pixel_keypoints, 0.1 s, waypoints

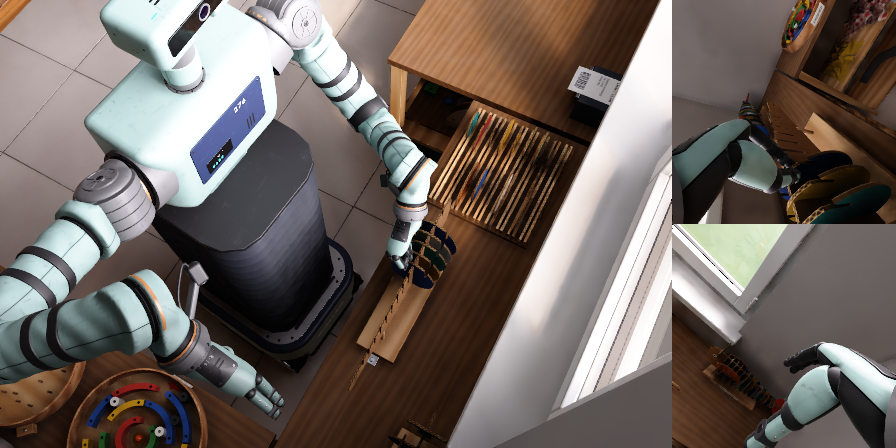R -115 205 808, 7 41 91, 81 51 -28, 81, tips 13 -10 103, 18 89 104, 3 90 105. L 142 74 1261, 33 54 78, 49 -80 34, 0, tips 13 -32 105, 14 -45 106, 6 -37 59. Base. Camera 2091, -7 -40 -91

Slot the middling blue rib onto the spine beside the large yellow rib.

R391707500382702500442769500 L554508503571548504567560504t500497499i501503499m500500500 B501499500
